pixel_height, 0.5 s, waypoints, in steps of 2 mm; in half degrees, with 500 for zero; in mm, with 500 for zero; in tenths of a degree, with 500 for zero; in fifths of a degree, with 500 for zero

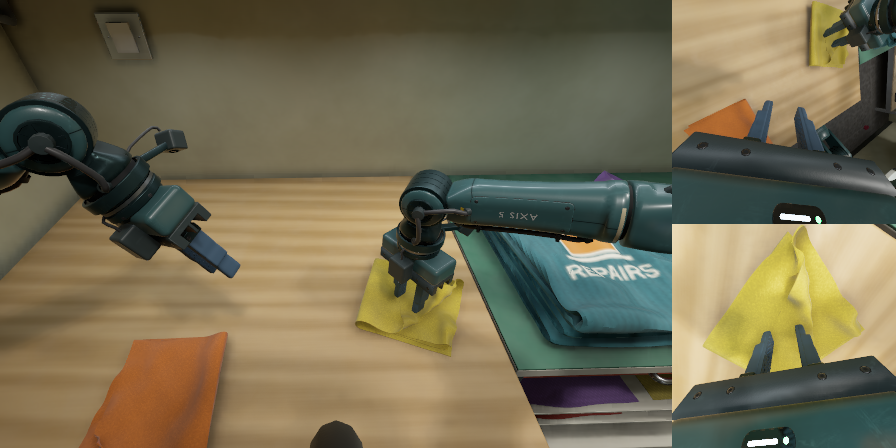R 127 466 357, 2 100 -2, 60 -3 -80, 32. L -148 305 286, 47 88 8, 77 -37 -52, 32. Base. Head 0 40. Camera 1282, 0 64 77, 100 0 0

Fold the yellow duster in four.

R397288408500499500497 L219262488 B500500500 E500500
